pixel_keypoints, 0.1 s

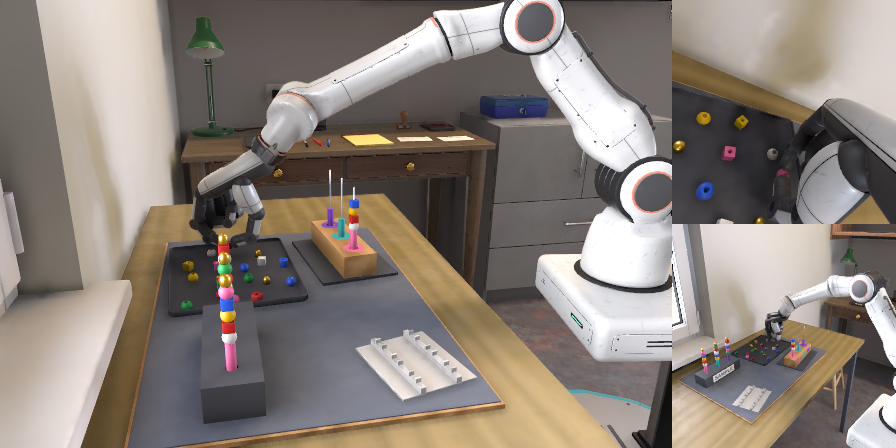R -206 44 1091, 0 94 33, -98 -7 19, 0, tips 24 49 154, 26 80 157, 9 62 98, -14 57 88, -30 56 79. Base. Camera 427, 0 -94 -33

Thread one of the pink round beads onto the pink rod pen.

R393424489400516491393516489t501507497i501494498m500500496r499501496l500501497 B500500500
